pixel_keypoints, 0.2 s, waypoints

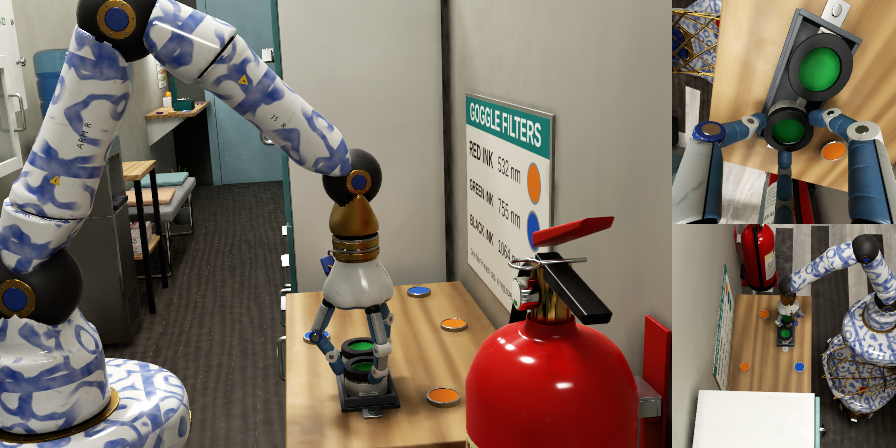R 35 186 986, 6 97 23, 99 -4 -10, 51, tips 0 -30 146, 33 20 146, -28 17 145. Camera 461, -5 -97 -24

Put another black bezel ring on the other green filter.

R520579504507701515543714491t500510497i484492496m516492495
